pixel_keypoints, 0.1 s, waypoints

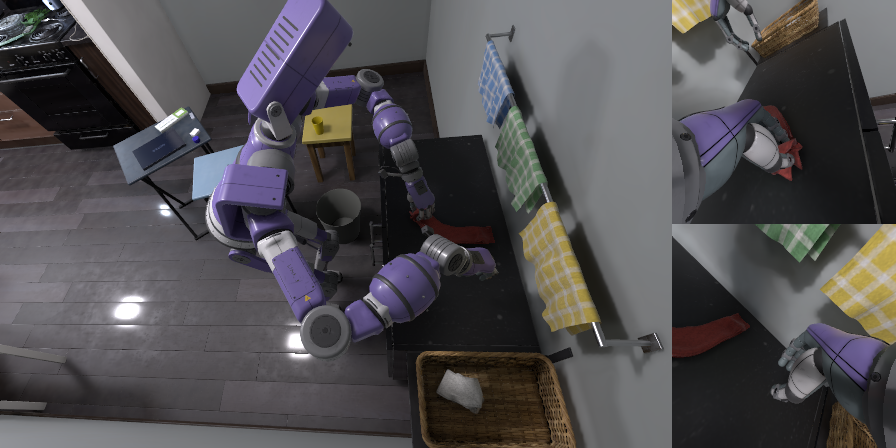R 352 124 842, 16 51 85, 96 -26 -2, 32, tips 15 23 125, 21 70 125, 4 71 126, -12 71 121. L 276 -34 1078, 15 52 84, -48 -70 53, 11, tips 15 -34 125, 21 -61 125, 4 -60 125, -12 -54 122. Base. Camera 1750, -15 -52 -84

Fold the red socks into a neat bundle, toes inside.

R641539500620573500641563500t500500500i500500500r500500500 L583454502578482499582488505t500494499i500506500m500505501r500508499 B500501500
